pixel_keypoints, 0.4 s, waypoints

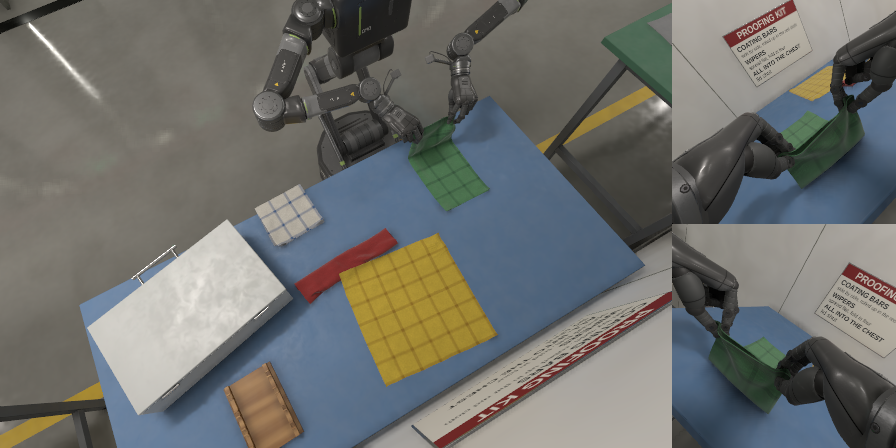R 260 -283 1242, 45 45 77, 63 46 -63, 0, tips 17 43 122, 24 55 125, 5 51 124, -10 43 56, -22 42 51. L 386 -345 1259, -4 71 70, -18 -69 70, 0, tips 16 -39 125, 26 -47 125, 5 -48 125, -10 -43 56, -22 -42 51. Base. Camera 2019, -6 -38 -92

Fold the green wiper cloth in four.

R576344469581376479587379480t501522490i497486494m500491495r500500500l500500500 L636303469620347481624356478t503468485i492513494m500513492r500500500l501501501 B500500500
